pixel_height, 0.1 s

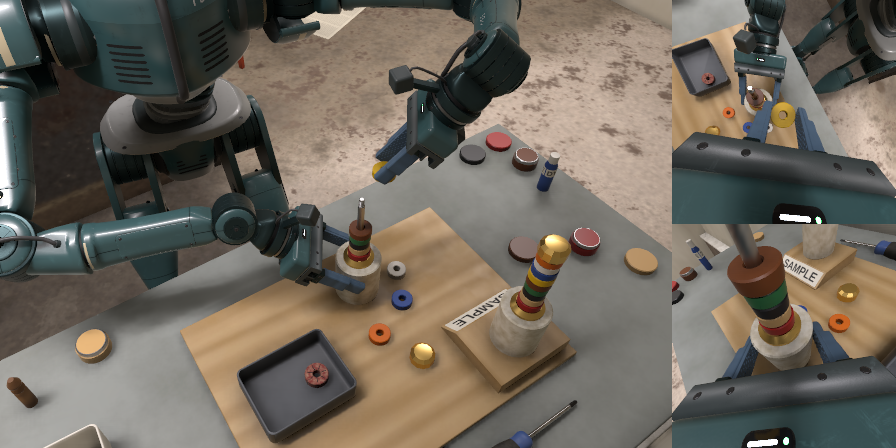R 33 715 543, 85 53 0, 0 -1 -100, 71. L 73 544 593, -56 82 5, 9 0 100, 33. Base. Camera 784, 0 75 66, 100 0 0

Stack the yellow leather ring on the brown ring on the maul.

R354264070500500500490 L373167259500505500468 B500500500
